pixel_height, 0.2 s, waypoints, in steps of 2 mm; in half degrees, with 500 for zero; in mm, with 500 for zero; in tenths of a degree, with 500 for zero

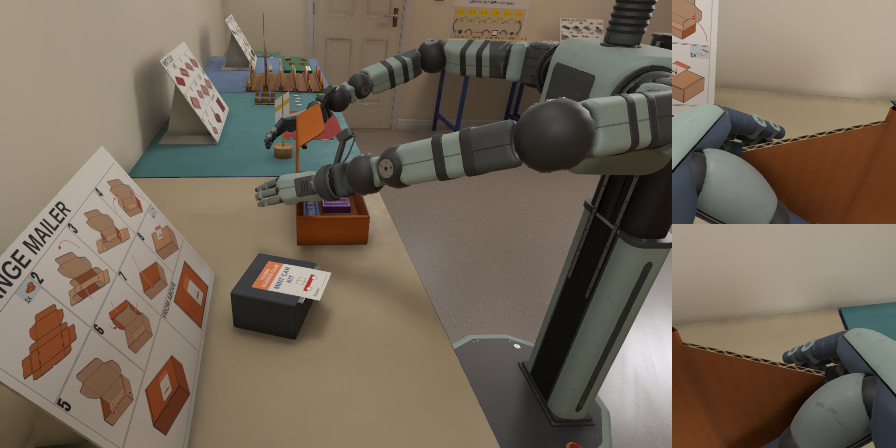R -111 377 1055, -18 55 -82, -98 -1 21, 81, tips 12 -10 103, 18 88 104, 3 89 105, -11 90 102. L -87 376 783, -34 54 77, 92 2 39, 81, tips 12 10 103, 18 -89 104, 3 -90 105, -11 -90 102. Base. Camera 1318, 2 50 87, 100 -4 0

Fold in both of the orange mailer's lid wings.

R289144471500511500500t500500500i500500500m500500500r500500500 L289185471500489500500t500501500i500500500m500500500r500500500
